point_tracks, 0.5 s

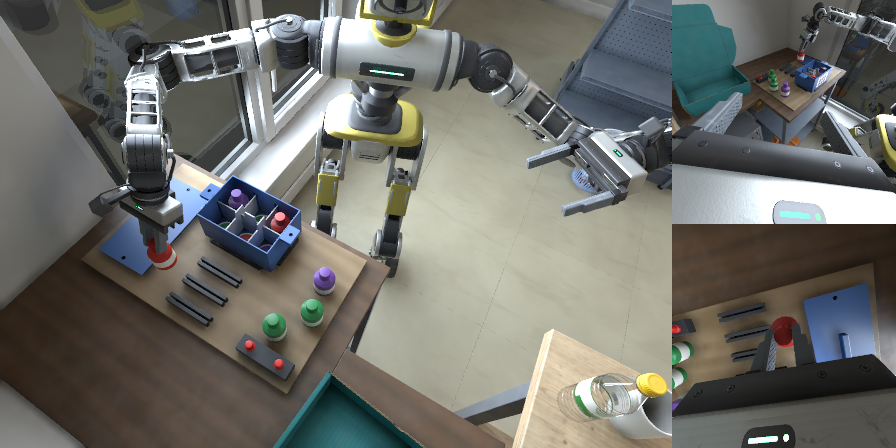R -361 38 781, -22 74 63, -86 -45 24, 23. L 372 -69 678, -94 31 12, -16 -74 66, 110. Base. Camera 837, 5 -53 -85
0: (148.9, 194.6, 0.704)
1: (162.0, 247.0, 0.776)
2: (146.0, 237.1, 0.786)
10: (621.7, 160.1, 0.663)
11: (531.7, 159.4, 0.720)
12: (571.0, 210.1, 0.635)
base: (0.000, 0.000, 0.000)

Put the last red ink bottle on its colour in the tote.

0: (183.2, 157.4, 0.675)
1: (193.3, 214.4, 0.747)
2: (179.0, 207.4, 0.754)
10: (621.8, 160.1, 0.663)
11: (531.8, 159.4, 0.720)
12: (571.1, 210.1, 0.635)
